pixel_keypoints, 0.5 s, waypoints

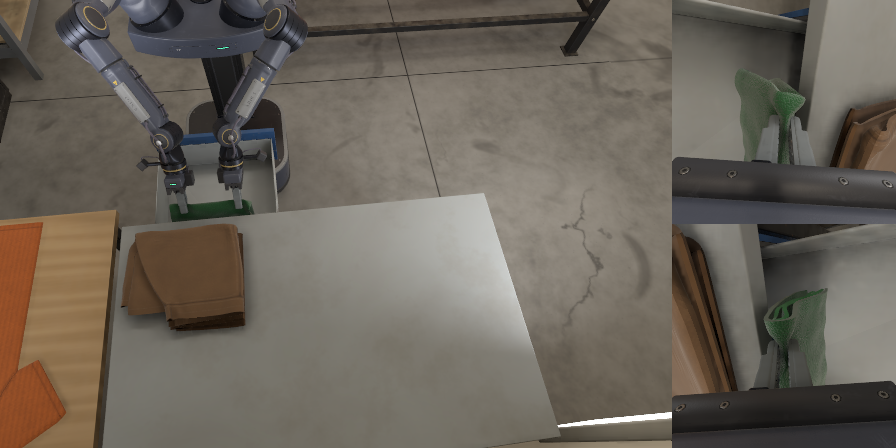R -451 -48 1333, 3 85 53, -13 -52 84, 9. L -293 -63 1348, 3 85 53, 13 53 -84, 10. Base. Camera 1998, 4 -44 -89

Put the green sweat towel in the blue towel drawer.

R346433544353487545354482539 L399426544405480545406475539
